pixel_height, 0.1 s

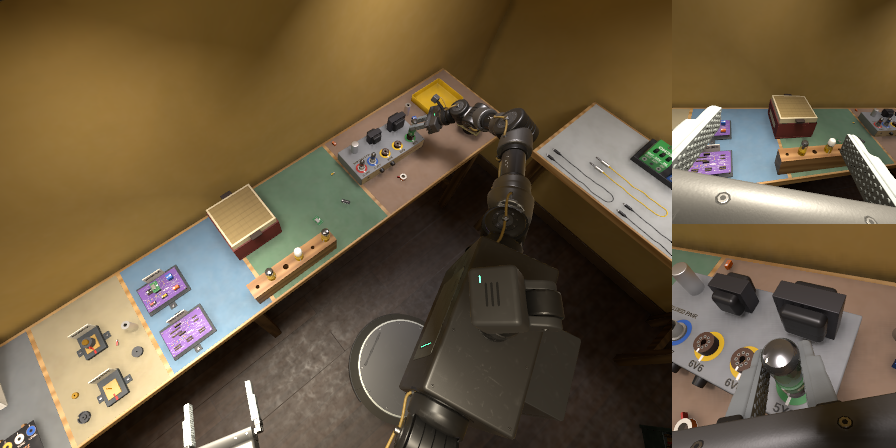R 334 1140 997, -73 63 26, 34 0 94, 27. L -228 767 -27, -34 25 91, 94 3 34, 110. Base. Camera 1279, 0 91 42, 100 -1 0

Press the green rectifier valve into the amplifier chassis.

R412124133500500500474 L218398511
